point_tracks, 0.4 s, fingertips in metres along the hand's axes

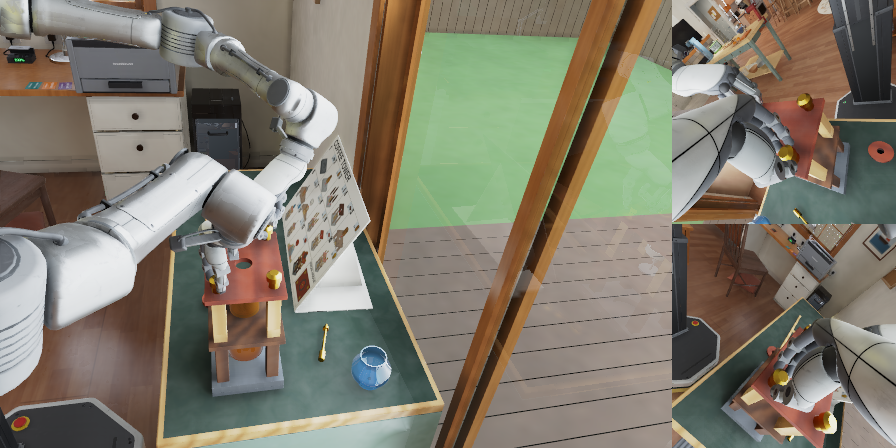R -200 92 853, -9 83 56, -40 -54 74, 18, tips 16 32 134, 26 67 136, 6 66 135, -11 45 61. L -137 5 987, -8 82 56, 59 -42 69, 18, tips 16 -33 134, 26 -67 135, 6 -68 135, -11 -45 61. Base. Camera 866, 9 -82 -57
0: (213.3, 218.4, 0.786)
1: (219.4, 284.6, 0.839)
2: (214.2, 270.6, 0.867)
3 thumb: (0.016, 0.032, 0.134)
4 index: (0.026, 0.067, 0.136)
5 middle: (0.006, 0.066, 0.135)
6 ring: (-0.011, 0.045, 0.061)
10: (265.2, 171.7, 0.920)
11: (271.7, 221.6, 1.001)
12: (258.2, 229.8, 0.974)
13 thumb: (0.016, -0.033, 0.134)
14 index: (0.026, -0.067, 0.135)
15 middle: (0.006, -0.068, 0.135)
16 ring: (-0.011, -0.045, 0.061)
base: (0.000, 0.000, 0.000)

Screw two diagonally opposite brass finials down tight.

0: (212.2, 220.4, 0.785)
1: (213.0, 283.1, 0.844)
2: (218.9, 274.4, 0.863)
3 thumb: (0.017, 0.057, 0.125)
4 index: (0.024, 0.053, 0.131)
5 middle: (0.006, 0.056, 0.131)
10: (265.2, 173.3, 0.919)
11: (270.7, 226.4, 0.991)
12: (258.7, 227.5, 0.984)
13 thumb: (0.017, -0.056, 0.126)
14 index: (0.024, -0.056, 0.131)
15 middle: (0.006, -0.056, 0.131)
16 ring: (-0.011, -0.046, 0.060)
